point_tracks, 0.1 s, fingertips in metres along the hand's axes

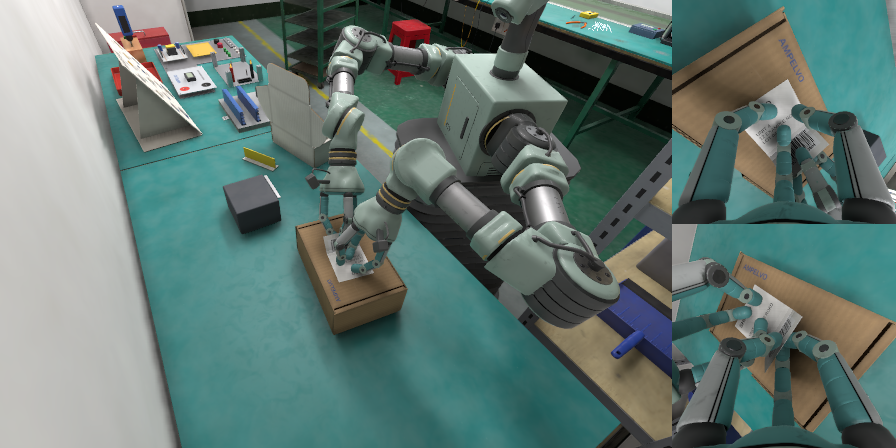R 10 26 736, -2 99 10, -32 -10 94, 0, tips 0 -10 145, 6 1 146, -4 0 146. L 28 73 693, -46 73 51, -81 -10 -58, 20, tips 0 19 146, 16 -8 146, -15 -9 146. Base. Camera 655, 3 -69 -72
0: (341.0, 179.1, 0.724)
1: (341.2, 235.8, 0.726)
2: (338.1, 234.5, 0.745)
3 thumb: (0.000, -0.010, 0.145)
4 index: (0.006, 0.001, 0.146)
5 middle: (-0.004, 0.000, 0.146)
10: (379.6, 215.2, 0.632)
11: (340.8, 258.5, 0.682)
12: (356.3, 259.2, 0.705)
13 thumb: (0.000, 0.019, 0.146)
14 index: (0.016, -0.008, 0.146)
15 middle: (-0.015, -0.009, 0.146)
base: (0.000, 0.000, 0.000)

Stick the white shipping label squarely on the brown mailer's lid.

0: (341.0, 178.9, 0.723)
1: (342.5, 236.2, 0.717)
2: (336.7, 233.8, 0.753)
3 thumb: (0.000, 0.005, 0.136)
4 index: (-0.019, -0.011, 0.127)
5 middle: (0.021, -0.012, 0.127)
10: (379.2, 219.0, 0.639)
11: (340.5, 261.5, 0.688)
12: (356.5, 262.1, 0.712)
13 thumb: (0.000, 0.019, 0.147)
14 index: (0.016, -0.010, 0.146)
15 middle: (-0.016, -0.010, 0.146)
